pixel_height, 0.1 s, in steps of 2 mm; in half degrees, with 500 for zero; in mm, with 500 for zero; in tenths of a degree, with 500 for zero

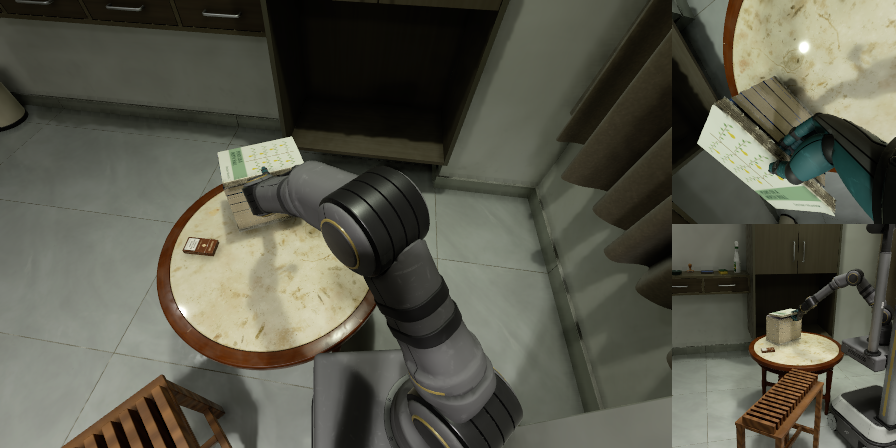R -170 550 562, -29 7 95, 1 100 -7, 8, tips 11 27 104, 17 48 105, 5 48 105. Base. Camera 1230, 0 80 60, 100 0 0

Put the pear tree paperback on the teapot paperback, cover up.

R266178332501500499492t503528487i500485493m499488494 B500500500
